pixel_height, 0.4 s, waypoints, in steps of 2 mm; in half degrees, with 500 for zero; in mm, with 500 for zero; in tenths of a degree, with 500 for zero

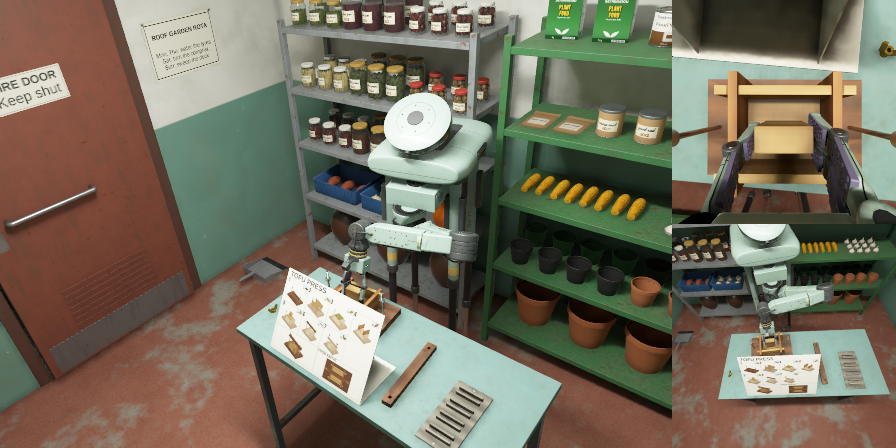R -49 1196 1433, -18 95 -24, -80 0 60, 59. Base. Camera 2105, -5 53 85, 100 10 0

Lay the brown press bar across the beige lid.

R353291455500500500518 B500500500
